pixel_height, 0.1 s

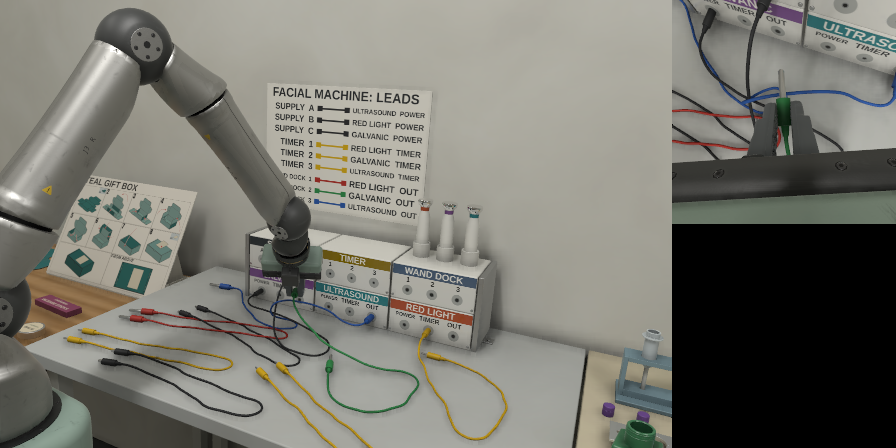R -65 410 1064, 3 81 58, 100 0 -5, 12. Base. Camera 509, 1 25 97, 100 -4 0

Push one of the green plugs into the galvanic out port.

R286287091500518500488 B500500500
